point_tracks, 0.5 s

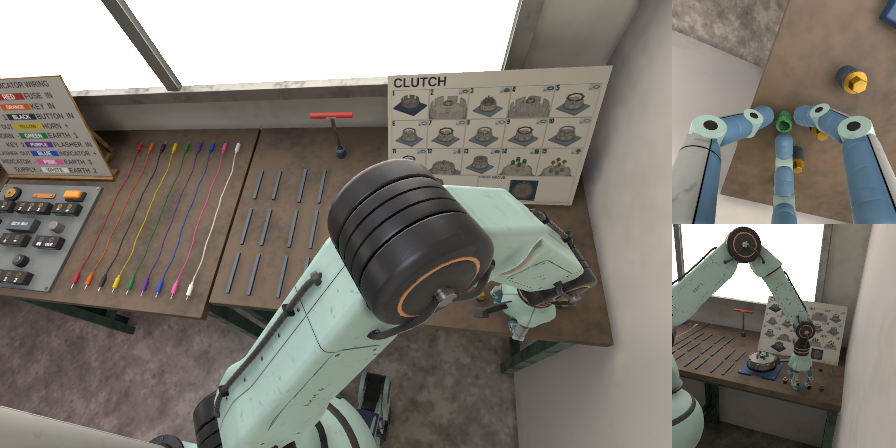R 360 182 736, 18 47 86, 26 -87 42, 23, tips 0 -20 147, 17 10 146, -17 10 147. Base. Camera 810, -18 -47 -87
0: (529.9, 295.6, 0.632)
1: (512.7, 323.7, 0.727)
2: (513.8, 302.9, 0.745)
3: (0.000, -0.020, 0.147)
4: (0.017, 0.010, 0.146)
5: (-0.017, 0.010, 0.147)
base: (0.000, 0.000, 0.000)

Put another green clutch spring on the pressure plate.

0: (529.9, 295.6, 0.632)
1: (513.1, 318.0, 0.732)
2: (513.6, 308.3, 0.740)
3: (0.000, -0.011, 0.147)
4: (0.010, 0.005, 0.147)
5: (-0.009, 0.006, 0.147)
